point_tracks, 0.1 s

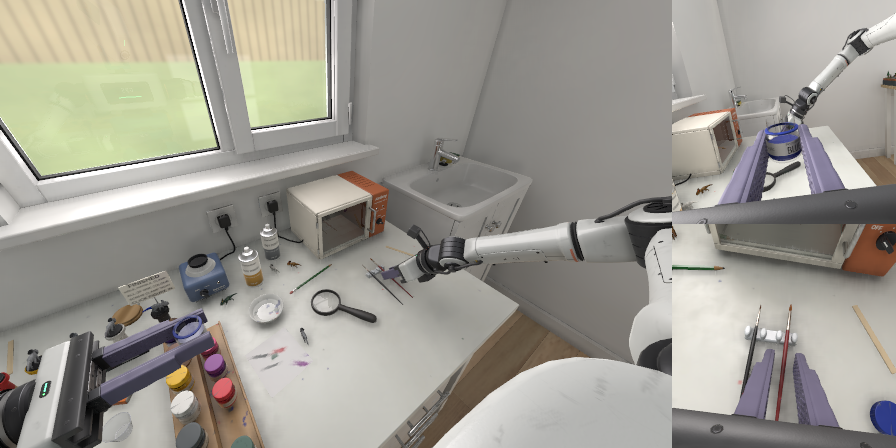R 167 153 776, -37 34 86, 82 -32 48, 24. L -197 154 361, 82 -32 48, 57 46 -68, 36. Base. Head -35 34. Camera 582, 0 -83 -56
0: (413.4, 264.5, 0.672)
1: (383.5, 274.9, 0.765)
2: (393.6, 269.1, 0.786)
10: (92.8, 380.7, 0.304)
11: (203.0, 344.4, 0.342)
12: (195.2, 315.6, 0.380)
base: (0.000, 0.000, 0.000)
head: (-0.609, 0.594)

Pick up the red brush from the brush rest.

0: (413.4, 265.7, 0.674)
1: (383.7, 276.1, 0.767)
2: (393.8, 270.2, 0.788)
10: (92.7, 380.8, 0.304)
11: (200.3, 334.8, 0.354)
12: (197.5, 324.3, 0.368)
